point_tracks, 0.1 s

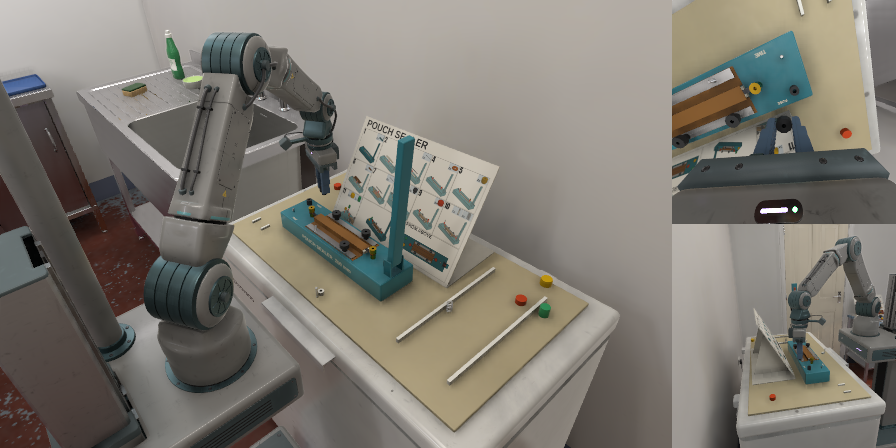R -33 -101 1247, 6 81 58, -37 -53 77, 22. Base. Camera 764, -6 -81 -58
0: (318.9, 144.5, 1.177)
1: (325.4, 189.0, 1.231)
2: (319.9, 181.7, 1.263)
base: (0.000, 0.000, 0.000)

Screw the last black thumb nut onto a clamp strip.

0: (318.6, 146.6, 1.152)
1: (326.1, 190.6, 1.211)
2: (318.2, 185.9, 1.232)
